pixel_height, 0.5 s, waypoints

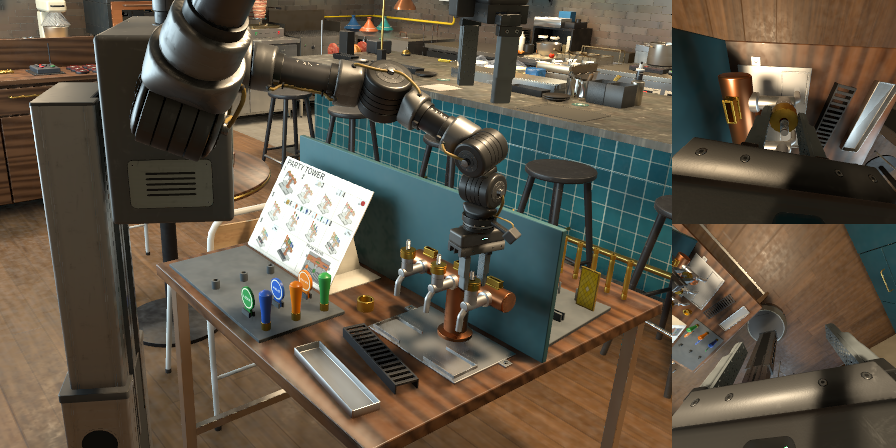R 179 127 807, 0 100 0, 15 0 -99, 110. L 302 612 1264, 0 100 0, -90 0 -43, 35. Base. Camera 817, 1 36 93, 100 -2 0

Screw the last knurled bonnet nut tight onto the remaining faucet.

R482083690 L472280206500552500515 B500500500
